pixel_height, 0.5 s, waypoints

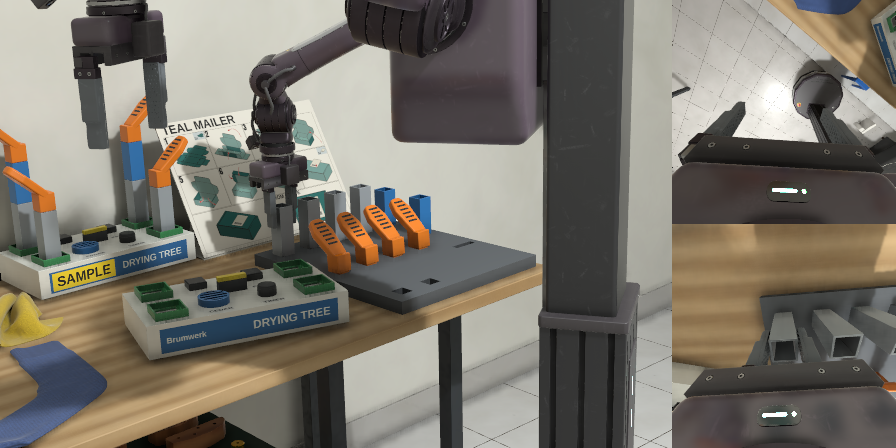R -130 521 1964, 0 100 0, 75 0 66, 38. L -233 183 1110, 0 100 0, 36 0 93, 110. Base. Camera 616, -1 26 96, 100 4 0

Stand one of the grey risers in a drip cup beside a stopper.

R280212109500500500462 L128126433500500500500 B500500500
